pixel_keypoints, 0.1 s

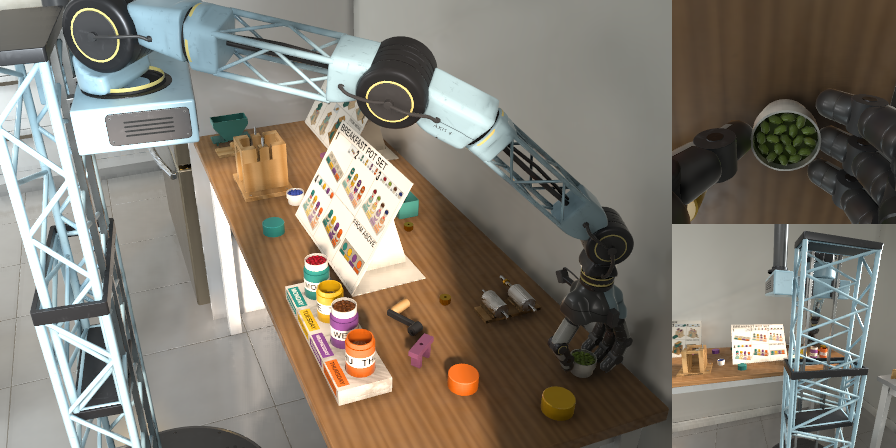R 486 261 1389, 4 87 50, 94 -20 26, 47, tips 0 -35 175, 30 31 177, 0 35 178, -30 31 177. Base. Camera 969, -3 -87 -50

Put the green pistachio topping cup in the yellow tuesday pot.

R753617497734695499756686496t500508499i500497500m500491499r500497500 B500500500
